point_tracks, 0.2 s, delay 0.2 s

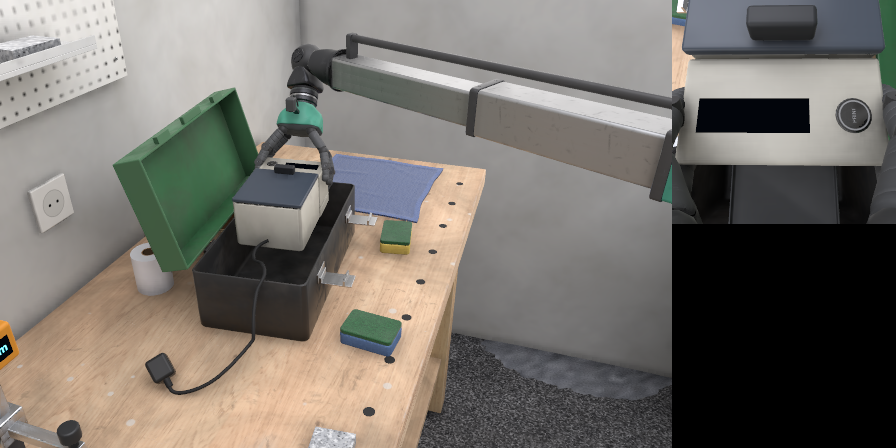R -87 -100 1205, -12 98 -15, -98 -9 18, 124, tips 20 -71 146, 18 69 147, -18 69 145, -18 -71 145. Camera 691, -1 -87 -49
0: (299.8, 118.0, 1.223)
1: (326.7, 176.7, 1.192)
2: (258.7, 171.5, 1.218)
3: (0.020, -0.071, 0.146)
4: (0.018, 0.069, 0.147)
5: (-0.018, 0.069, 0.145)
6: (-0.018, -0.071, 0.145)

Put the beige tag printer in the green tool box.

0: (300.8, 139.4, 1.245)
1: (323.6, 197.1, 1.215)
2: (263.8, 192.2, 1.238)
3: (0.019, -0.022, 0.148)
4: (0.018, -0.009, 0.138)
5: (-0.018, -0.003, 0.140)
6: (-0.018, 0.002, 0.141)
